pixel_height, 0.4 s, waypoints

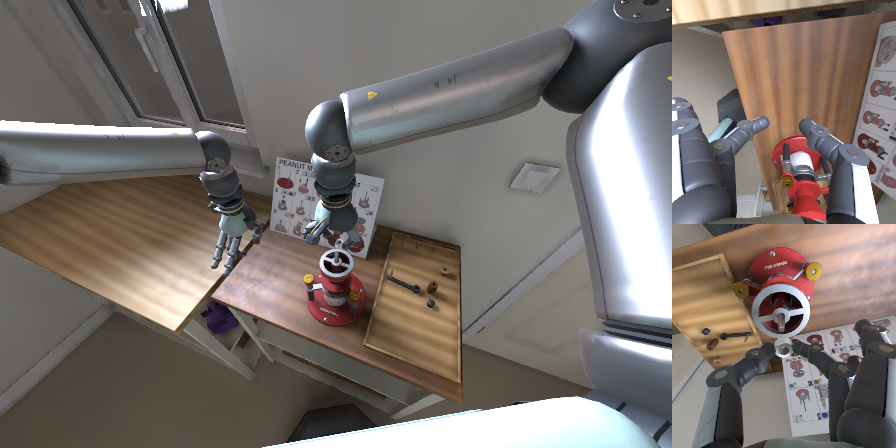R 7 430 363, 5 99 13, -87 -2 49, 18, tips 0 -19 144, 23 84 142, 0 17 146, -23 84 142. L -253 514 417, 0 100 0, 51 0 86, 34, tips 0 27 145, 23 -101 131, 0 -25 147, -23 -101 130. Base. Camera 698, 0 71 70, 100 0 0

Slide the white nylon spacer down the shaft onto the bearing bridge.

R336247260500500499485t500504499i500500500m500494498r500500500 L249245185500500500499t500500500i500498498m500500500r500498499 B500500500
